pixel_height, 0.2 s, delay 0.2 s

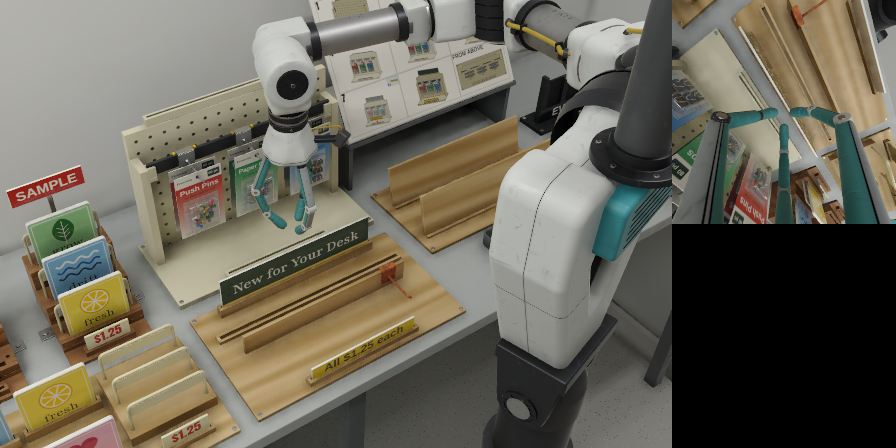R -71 913 1030, 0 100 1, -45 1 -89, 21, tips 0 -17 199, 14 8 199, -15 9 199. Base. Camera 1048, 0 66 75, 100 0 0

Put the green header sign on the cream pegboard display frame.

R294233110499500500499t500500500i500500500m500500500 B500500500
